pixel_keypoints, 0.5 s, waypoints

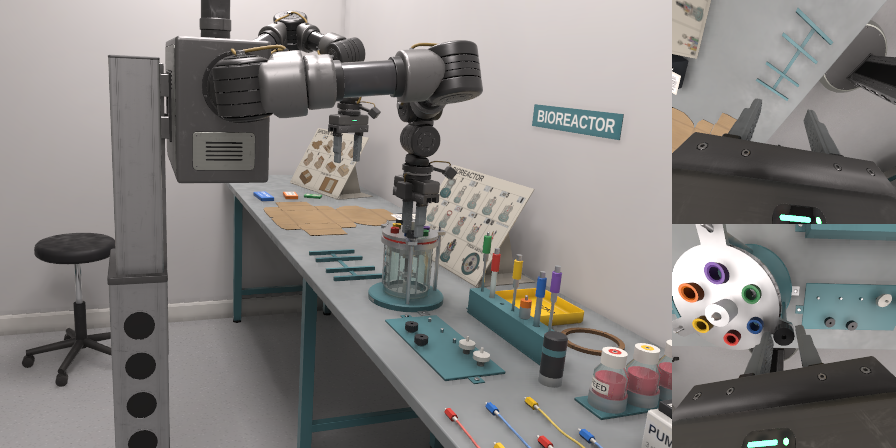R 177 13 1465, -5 97 24, 54 23 -81, 32. L 31 -187 1791, -5 97 24, -76 12 -64, 60. Base. Camera 552, 5 -97 -24

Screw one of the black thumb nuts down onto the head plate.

R579431500566505492584510508 L512336500 B500500500
